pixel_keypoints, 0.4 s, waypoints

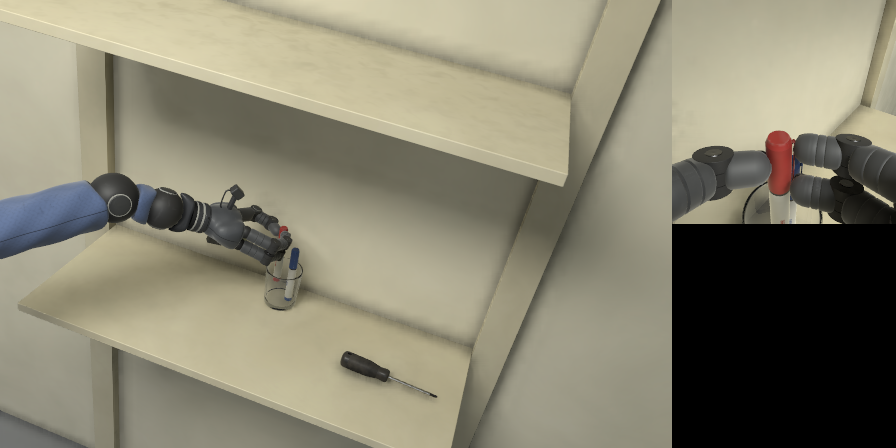R -110 29 1353, 81 22 54, 32 60 -73, 13, tips 0 -20 159, 15 15 160, -15 15 160. Camera 940, 17 -83 -53

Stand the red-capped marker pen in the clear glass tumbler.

R393524515443537511446545518t500505497i500496498m500494497
